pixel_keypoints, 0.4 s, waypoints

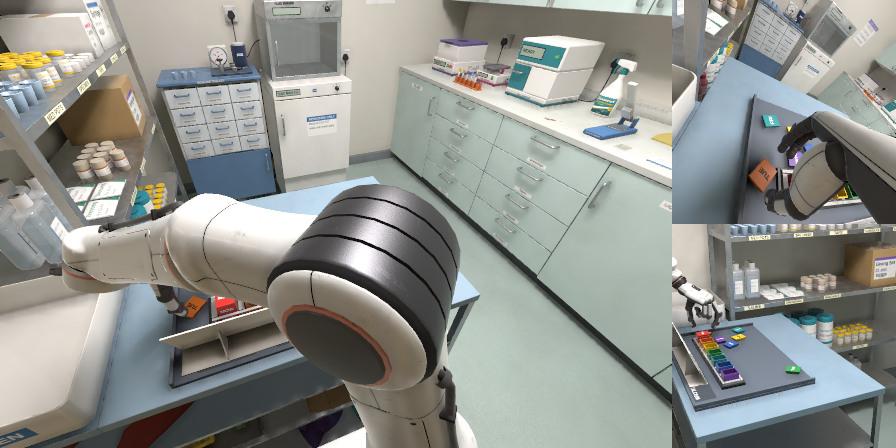R -334 159 681, 0 77 64, 9 -63 77, 68, tips 21 22 177, 34 111 178, 9 111 178, -14 57 94, -30 55 84. Base. Camera 632, 0 -77 -64

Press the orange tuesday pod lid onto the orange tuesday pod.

R335554513341633508363583514t500500500i500500500m500500500r500500500l500500500 B500500500
